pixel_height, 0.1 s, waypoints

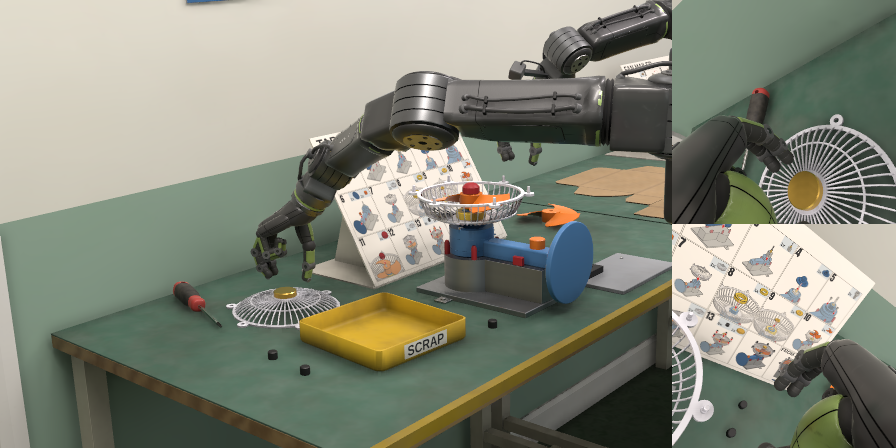R 326 341 1762, 0 100 0, -54 0 84, 50, tips 15 14 124, 23 78 126, 6 81 126, -10 40 66, -21 39 60. L -106 487 1572, -1 100 1, 88 1 -47, 54, tips 15 -12 124, 24 -81 125, 6 -81 125, -10 -41 60, -22 -40 54. Base. Camera 557, -1 25 97, 100 5 0

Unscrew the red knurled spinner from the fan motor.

R480154235501577500484t501507500i500495499m500495499r500499500l500500500 L335258111500514500500t500500500i500499500m500500500r500500504l500501506 B500500499
